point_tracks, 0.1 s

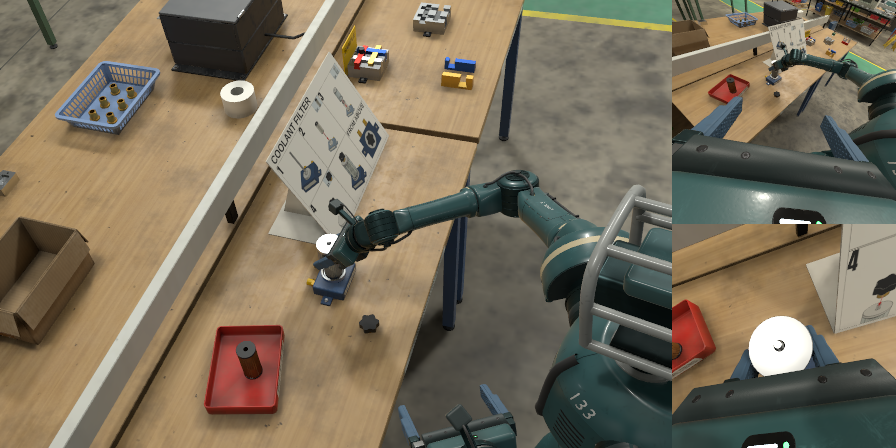R -23 68 1669, -56 29 78, 42 -71 57, 57. L 154 255 1035, -18 -35 92, 97 -22 11, 110. Base. Camera 1390, -9 -66 -75
0: (355.5, 238.2, 1.576)
1: (317.6, 265.4, 1.647)
2: (331.9, 240.6, 1.691)
10: (475.2, 459.2, 0.924)
11: (488.3, 392.9, 1.042)
12: (400.2, 415.9, 1.027)
base: (0.000, 0.000, 0.000)

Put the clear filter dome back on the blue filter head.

0: (356.1, 239.6, 1.579)
1: (319.0, 265.5, 1.653)
2: (331.9, 243.1, 1.692)
10: (475.3, 459.3, 0.924)
11: (488.3, 392.9, 1.042)
12: (400.3, 416.0, 1.027)
